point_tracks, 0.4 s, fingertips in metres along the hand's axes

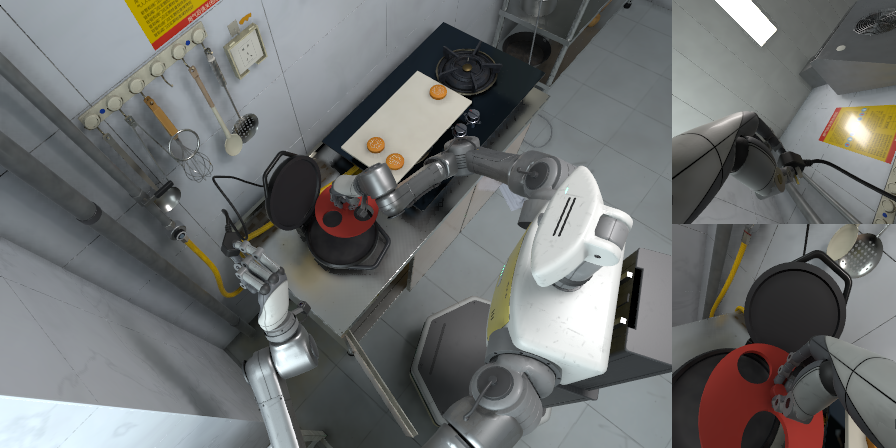R 32 -59 1374, 12 42 90, -86 -40 30, 13, tips 16 36 134, 26 66 135, 6 65 135, -11 47 60. L -180 53 807, -76 -65 3, -41 52 75, 3, tips 18 -43 131, 17 -76 134, 7 -49 68, -11 -46 60. Base. Camera 1953, -11 -42 -90
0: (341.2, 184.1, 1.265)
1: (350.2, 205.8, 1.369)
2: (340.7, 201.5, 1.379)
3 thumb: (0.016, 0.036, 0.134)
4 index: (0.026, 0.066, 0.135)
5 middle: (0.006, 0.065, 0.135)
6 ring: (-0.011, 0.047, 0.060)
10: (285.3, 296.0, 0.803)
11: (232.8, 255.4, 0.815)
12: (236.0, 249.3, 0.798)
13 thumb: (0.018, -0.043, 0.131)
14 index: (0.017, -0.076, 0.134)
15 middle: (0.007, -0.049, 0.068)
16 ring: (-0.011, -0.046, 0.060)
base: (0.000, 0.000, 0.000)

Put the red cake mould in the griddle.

0: (335.1, 207.8, 1.313)
1: (342.1, 226.2, 1.418)
2: (336.5, 223.8, 1.424)
3 thumb: (0.019, 0.062, 0.123)
4 index: (0.023, 0.053, 0.131)
5 middle: (0.006, 0.051, 0.128)
10: (285.4, 296.1, 0.803)
11: (233.1, 254.9, 0.814)
12: (235.8, 249.7, 0.799)
13 thumb: (0.017, -0.078, 0.111)
14 index: (0.028, -0.015, 0.095)
15 middle: (0.007, -0.048, 0.068)
16 ring: (-0.011, -0.046, 0.061)
